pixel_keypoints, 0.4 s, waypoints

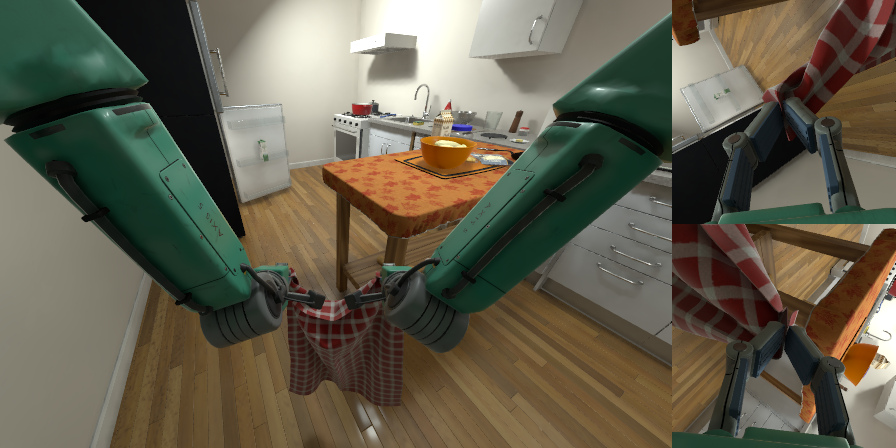R 109 118 492, 0 6 100, 0 -100 6, 3. L -112 117 493, 0 6 100, 0 100 -6, 3. Base. Head 0 32. Camera 1254, 0 -85 -53

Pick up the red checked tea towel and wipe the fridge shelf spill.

R565598500548584500548572500 L432597500448583500449571499 B515506502 E501500
